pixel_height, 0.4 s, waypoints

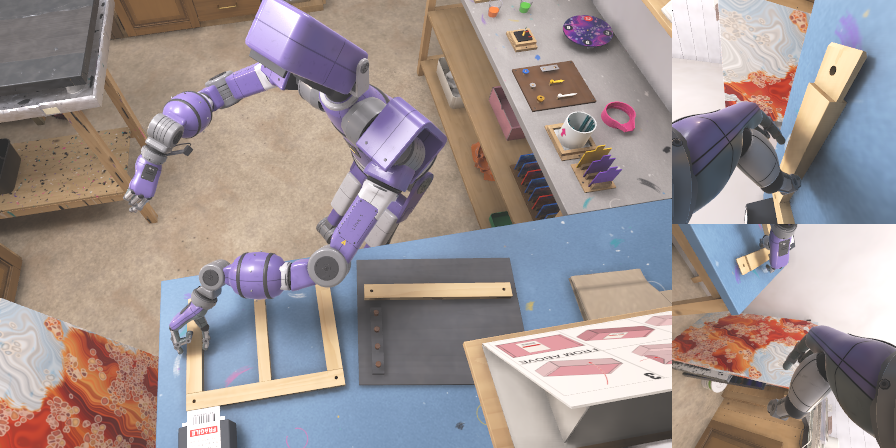R -599 1051 697, -71 71 -4, 6 0 -100, 32, tips 14 14 124, 15 79 125, 6 43 74, -10 40 66. L -425 1201 325, 11 71 -70, 99 0 15, 32, tips 15 -15 124, 16 -81 125, 6 -43 74, -10 -40 66. Base. Camera 1230, -4 87 50, 100 4 0

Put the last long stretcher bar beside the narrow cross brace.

R142205177500509500499t500501500i500500500m500501499r500500500 L185338128500502500501t499501500i499502500m500500500r500500501 B500500500
